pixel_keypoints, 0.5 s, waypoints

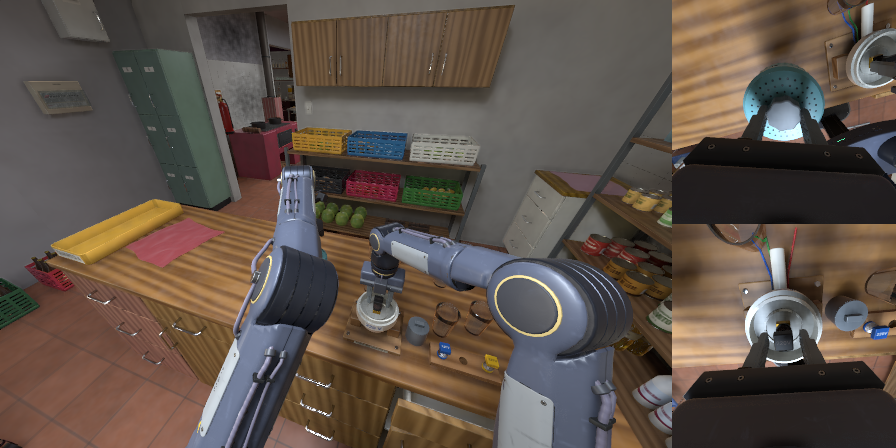R 125 222 653, 0 84 54, 95 17 -26, 43. L -88 83 657, 1 84 54, 76 34 -55, 46. Base. Camera 665, 0 -84 -54

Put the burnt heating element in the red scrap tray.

R546565498538610489544612507 L466488500476547504463535496 B500500500
